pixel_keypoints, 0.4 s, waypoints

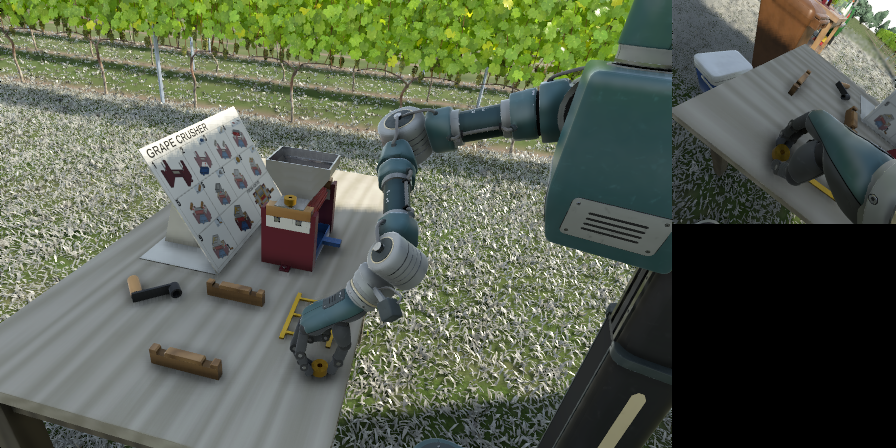R -27 235 665, -9 94 34, -100 -9 -1, 21, tips 15 28 124, 23 64 125, 6 64 125, -10 40 60, -21 39 54. Base. Camera 1325, 8 -87 -48

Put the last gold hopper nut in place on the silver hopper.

R492589502494685502479684502t501511497i499496499m500494498r500501497l500501497 B500500500
